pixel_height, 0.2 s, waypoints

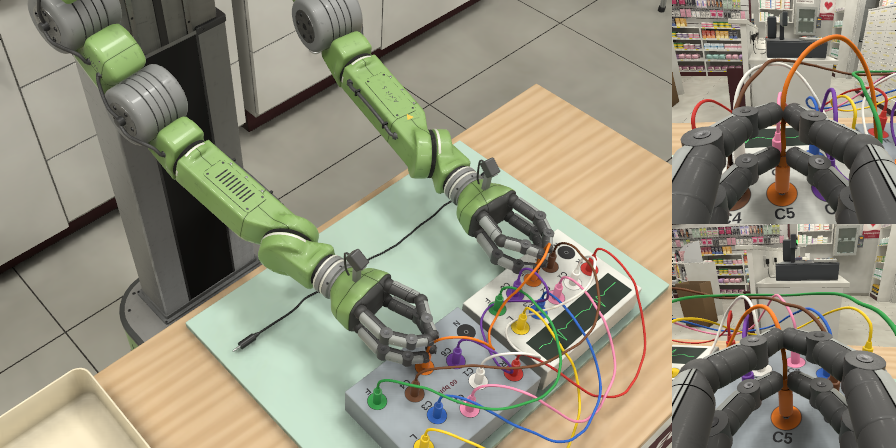R 110 964 646, 75 4 -66, -66 0 -75, 0, tips 18 -6 146, 18 5 146, -18 9 146, -18 -8 146. L 283 965 797, 57 3 -82, -82 0 -57, 0, tips 18 7 148, 18 -9 148, -18 -9 147, -18 9 147. Base. Camera 1082, -1 75 67, 100 1 0

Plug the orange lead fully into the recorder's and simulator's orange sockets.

R422347106500500500500t500523487i500468479m500464478r500535478 L534258105500500499501t500472483i500539474m500537477r500463476 B500500500
